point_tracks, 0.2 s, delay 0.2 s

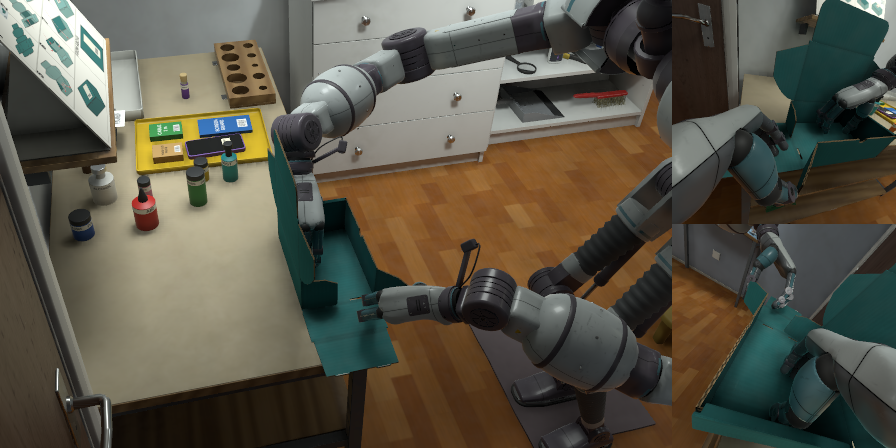R -57 51 1601, -3 76 65, 10 65 -75, 54, tips 21 20 153, 29 95 154, 6 95 154. L 103 154 1452, -20 13 97, 96 -15 22, 57, tips 18 -16 153, 30 -93 155, 6 -94 155. Base. Camera 1913, 2 -75 -66
0: (309.4, 204.0, 1.523)
1: (307.9, 235.3, 1.629)
2: (310.2, 258.4, 1.573)
3: (0.021, 0.020, 0.153)
4: (0.029, 0.095, 0.154)
5: (0.006, 0.095, 0.154)
10: (405.2, 299.5, 1.336)
11: (405.7, 297.6, 1.461)
12: (368.6, 304.6, 1.444)
13: (0.018, -0.016, 0.153)
14: (0.030, -0.093, 0.155)
15: (0.006, -0.094, 0.155)
base: (0.000, 0.000, 0.000)

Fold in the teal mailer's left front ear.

0: (309.7, 208.7, 1.532)
1: (308.3, 239.2, 1.639)
2: (310.7, 263.0, 1.581)
3: (0.023, 0.020, 0.154)
4: (0.029, 0.097, 0.155)
5: (0.006, 0.096, 0.155)
10: (400.7, 300.2, 1.338)
11: (398.0, 298.6, 1.461)
12: (367.7, 304.4, 1.447)
13: (0.023, -0.027, 0.153)
14: (0.030, -0.094, 0.155)
15: (0.005, -0.094, 0.154)
